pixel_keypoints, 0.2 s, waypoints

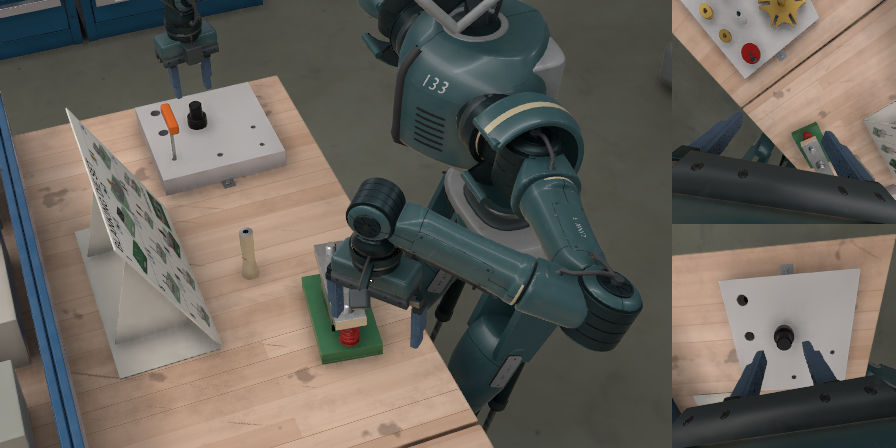R -278 -266 2120, 3 74 67, 88 -34 34, 51. L 55 133 1491, 3 73 68, -88 -31 37, 110. Base. Camera 1343, -3 -74 -67

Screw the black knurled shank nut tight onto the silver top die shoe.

R349217501 L539552500
